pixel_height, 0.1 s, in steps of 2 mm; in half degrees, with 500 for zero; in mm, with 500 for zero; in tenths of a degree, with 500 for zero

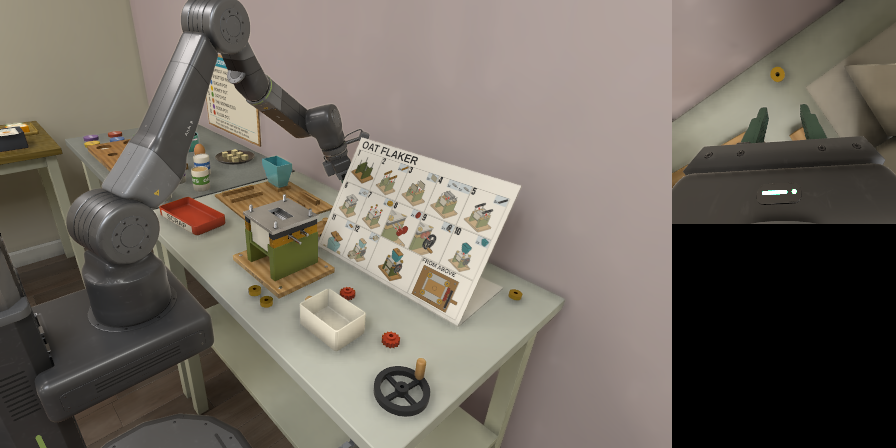R 53 488 1117, 34 94 6, 22 -1 -98, 46. Base. Camera 1431, 1 47 88, 100 -2 0

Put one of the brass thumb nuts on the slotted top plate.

R362197461502503498500 B500500500
